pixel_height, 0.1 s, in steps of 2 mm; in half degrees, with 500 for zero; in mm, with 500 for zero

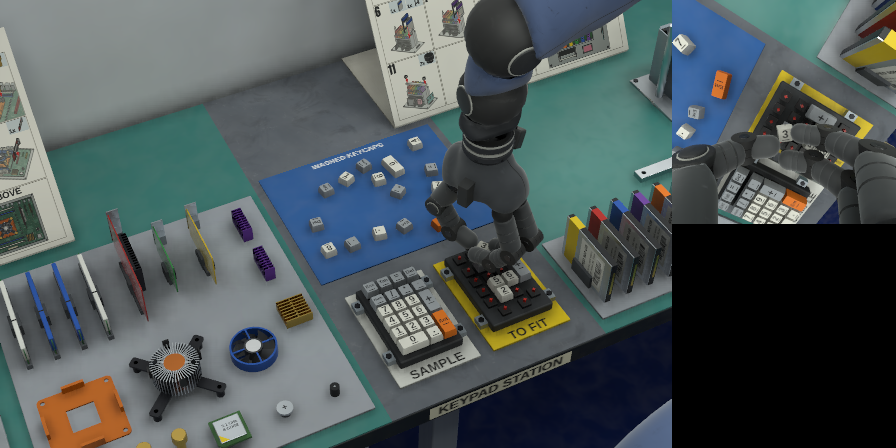R 147 1061 980, 0 100 1, 78 0 -63, 4, tips 0 -16 158, 15 16 161, -15 5 159. Camera 1964, -2 72 70, 100 3 0

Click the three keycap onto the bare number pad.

R496263451499454500496t500503498i500495497m500500500
